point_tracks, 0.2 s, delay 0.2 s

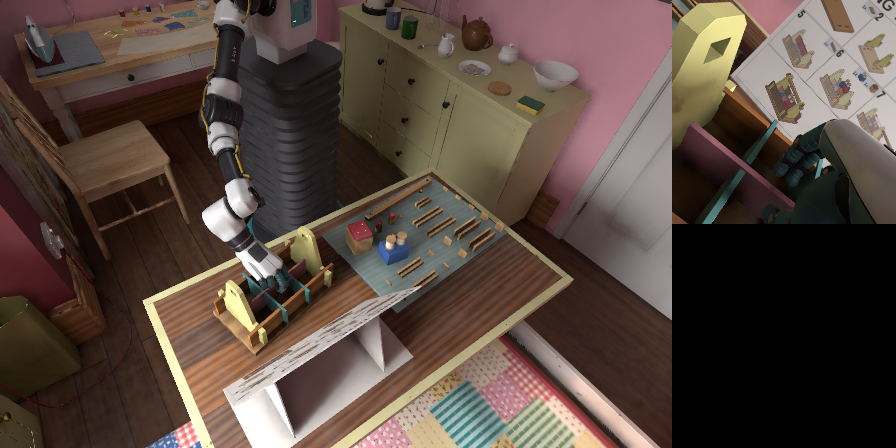R -157 148 1052, 8 69 72, 82 37 -44, 27, tips 15 27 124, 21 69 126, 4 67 125, -10 40 66, -22 39 60. Base. Camera 966, 3 -67 -74
0: (264.8, 250.4, 0.966)
1: (267.5, 276.4, 1.063)
2: (281.0, 284.2, 1.042)
3: (0.015, 0.027, 0.124)
4: (0.021, 0.069, 0.126)
5: (0.004, 0.067, 0.125)
6: (-0.010, 0.040, 0.066)
7: (-0.022, 0.039, 0.060)
base: (0.000, 0.000, 0.000)

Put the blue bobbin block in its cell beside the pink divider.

0: (267.1, 220.4, 0.900)
1: (267.0, 249.4, 1.000)
2: (286.5, 260.4, 0.972)
3: (0.015, 0.018, 0.124)
4: (0.023, 0.077, 0.125)
5: (0.005, 0.076, 0.125)
7: (-0.021, 0.039, 0.059)
